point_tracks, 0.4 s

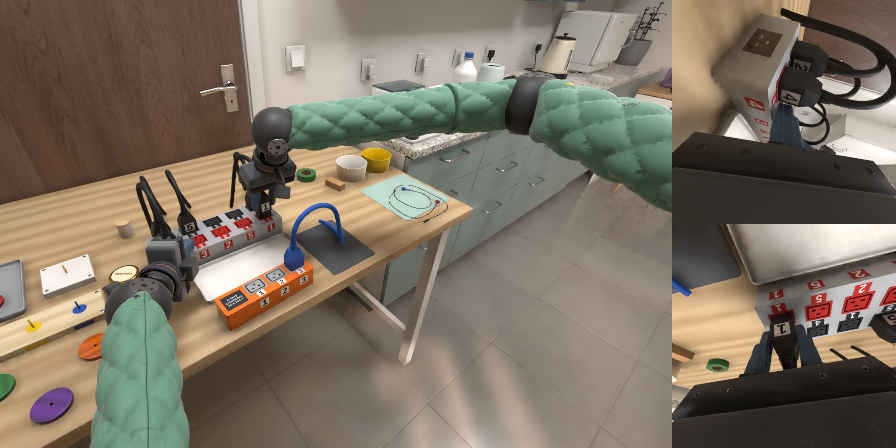R -169 -51 781, -27 57 77, -77 35 -53, 33. L -304 44 686, -7 -39 92, 3 -92 -38, 0. Camera 511, 4 -81 -59
0: (268.5, 164.6, 0.688)
1: (272.2, 197.6, 0.795)
2: (252.0, 204.6, 0.767)
10: (163.1, 275.4, 0.576)
11: (186.0, 240.0, 0.683)
12: (187.4, 248.8, 0.690)

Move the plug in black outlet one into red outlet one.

0: (269.3, 173.6, 0.702)
1: (270.4, 205.7, 0.805)
2: (255.5, 211.1, 0.784)
10: (166.6, 279.5, 0.589)
11: (189.4, 246.5, 0.698)
12: (190.6, 255.2, 0.705)
